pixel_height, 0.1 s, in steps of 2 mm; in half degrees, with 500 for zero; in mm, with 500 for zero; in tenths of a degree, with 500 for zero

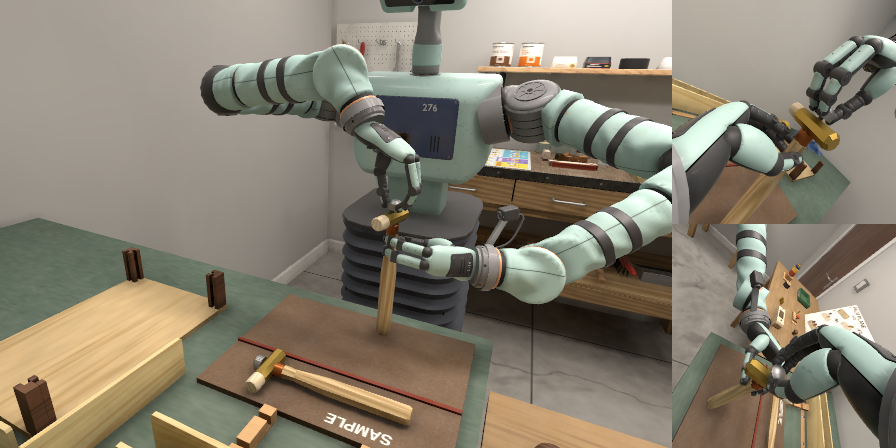R 89 168 552, 2 100 -3, 71 -4 -70, 14, tips 12 27 104, 20 54 104, 6 53 104. L 94 230 547, -76 1 65, 64 12 76, 10, tips 15 -29 105, 19 -52 105, 5 -50 105. Base. Camera 1260, 1 35 94, 100 -3 0

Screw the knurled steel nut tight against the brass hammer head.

R394201546499551499486t502512497i500497499m499494498 L394242515500500500490t502476490i499511496m500512494 B500500500
